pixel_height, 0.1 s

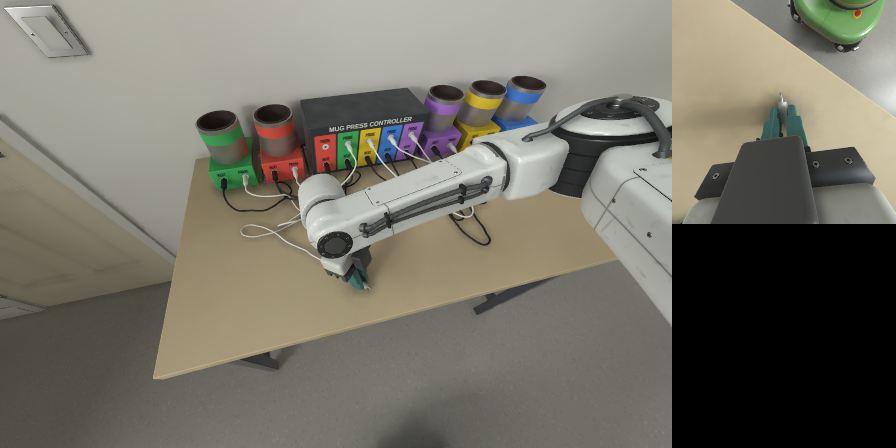R 52 477 189, 32 92 -20, -54 0 -84, 12. Base. Head -14 54. Camera 495, 0 81 58, 100 0 0

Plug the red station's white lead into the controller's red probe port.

R359276030500500500489 B500500500 E499500
